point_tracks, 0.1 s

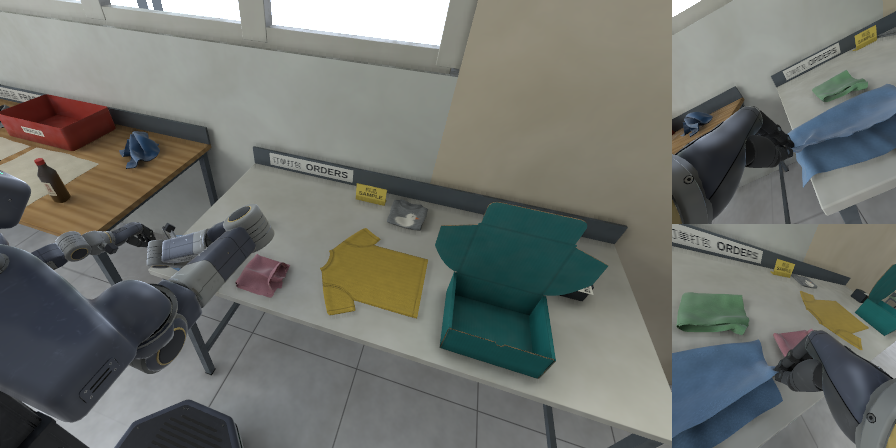R -380 134 1135, -3 50 86, 91 -35 24, 0, tips 14 42 125, 21 51 126, 4 47 126, -12 47 121, -28 49 110. L -637 69 1195, 34 49 80, -31 87 -39, 0, tips 15 -42 125, 22 -51 126, 4 -50 125, -12 -47 122, -28 -49 109. Base. Camera 923, 4 -75 -66
0: (209.7, 247.4, 1.031)
1: (217.0, 264.7, 1.132)
2: (222.9, 262.4, 1.137)
3: (0.014, 0.042, 0.125)
4: (0.021, 0.051, 0.126)
5: (0.004, 0.047, 0.126)
6: (-0.012, 0.047, 0.121)
7: (-0.028, 0.049, 0.110)
10: (122.8, 226.3, 1.099)
11: (150.3, 245.4, 1.191)
12: (153.3, 240.3, 1.199)
13: (0.015, -0.042, 0.125)
14: (0.022, -0.051, 0.126)
15: (0.004, -0.050, 0.125)
16: (-0.012, -0.047, 0.122)
17: (-0.028, -0.049, 0.109)
base: (0.000, 0.000, 0.000)

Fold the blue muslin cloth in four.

0: (208.2, 251.5, 1.028)
1: (216.1, 267.7, 1.131)
2: (222.0, 265.3, 1.136)
3: (0.016, 0.052, 0.122)
4: (0.020, 0.044, 0.124)
5: (0.005, 0.044, 0.124)
6: (-0.013, 0.047, 0.122)
7: (-0.028, 0.050, 0.109)
10: (121.7, 229.2, 1.098)
11: (149.3, 248.0, 1.190)
12: (152.4, 242.7, 1.198)
13: (0.016, -0.054, 0.121)
14: (0.021, -0.043, 0.123)
15: (0.004, -0.048, 0.125)
16: (-0.013, -0.048, 0.122)
